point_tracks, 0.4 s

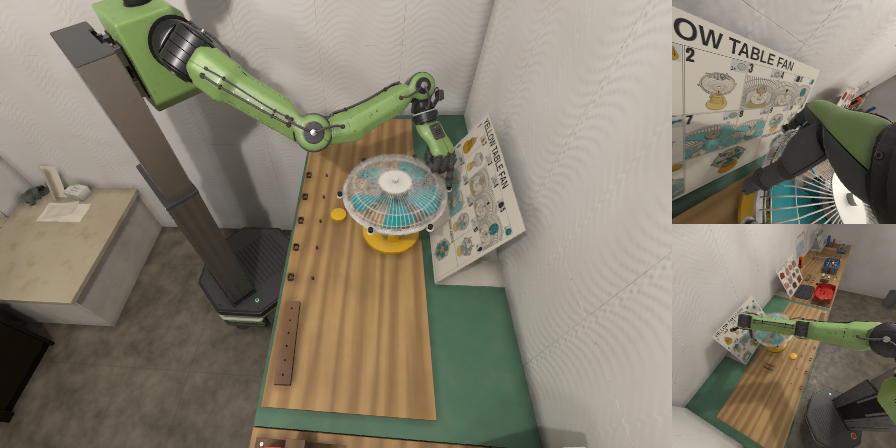R 269 -146 945, -2 68 73, 52 63 -58, 69, tips 41 -8 122, 16 107 123, 6 44 74, -10 40 66. Base. Camera 887, -7 -61 -79
0: (443.9, 131.7, 0.858)
1: (422.1, 161.5, 0.971)
2: (444.2, 179.0, 0.920)
3: (0.041, -0.008, 0.122)
4: (0.016, 0.107, 0.123)
5: (0.006, 0.044, 0.074)
6: (-0.010, 0.040, 0.066)
base: (0.000, 0.000, 0.000)

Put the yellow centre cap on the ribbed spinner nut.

0: (448.2, 125.4, 0.840)
1: (425.3, 154.6, 0.956)
2: (446.4, 173.3, 0.907)
4: (0.015, 0.106, 0.123)
